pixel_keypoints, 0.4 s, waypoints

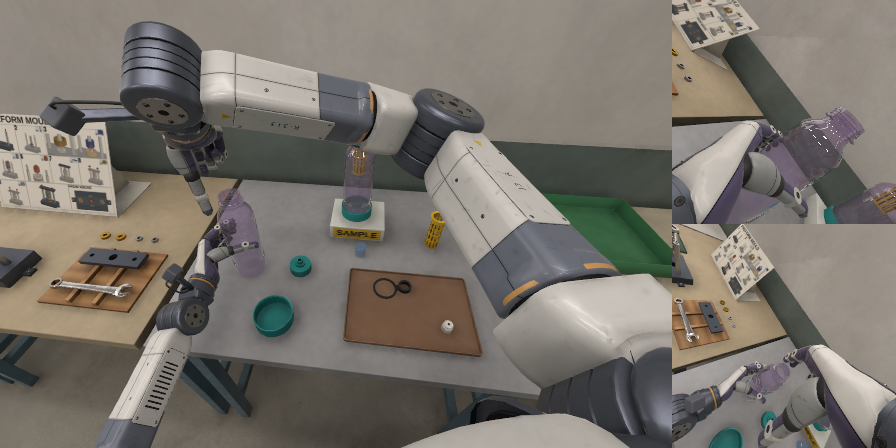R -224 -62 477, 0 72 69, -42 -63 65, 96, tips 15 -12 123, 23 106 124, 6 106 125, -10 40 66, -21 39 59. L -230 25 694, 71 -49 51, 70 49 -51, 89, tips 15 6 124, 21 -98 126, 4 -99 125, -12 -98 122, -28 -97 106. Base. Head -25 44. Camera 632, 0 -72 -69

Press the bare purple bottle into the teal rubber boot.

Rt500500500i500500500m500500500r500500501l500500500 L359554502418531505395498499t500503500i500499500m500508500r500508500l500505503 B500500500
